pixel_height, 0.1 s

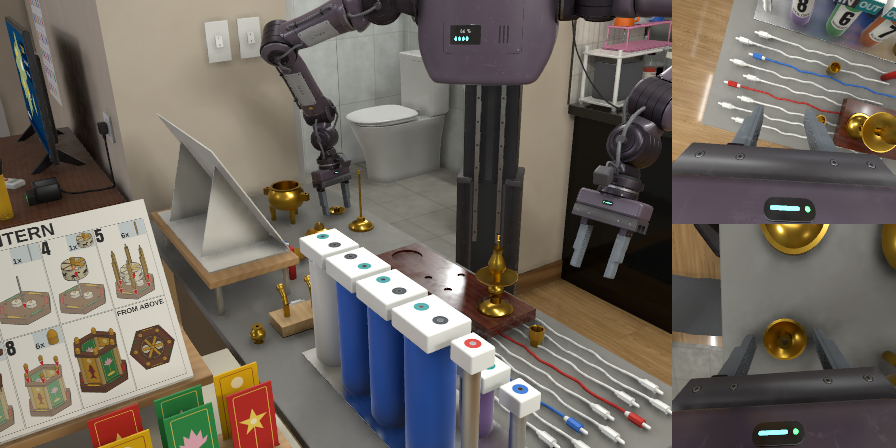R -37 713 1790, 11 98 -13, -76 0 -65, 72. L 406 519 981, -32 91 -27, -65 0 76, 50. Base. Camera 733, -2 39 92, 100 5 0

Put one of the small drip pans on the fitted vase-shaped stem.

R336207017500500500461 L593264213 B500500500
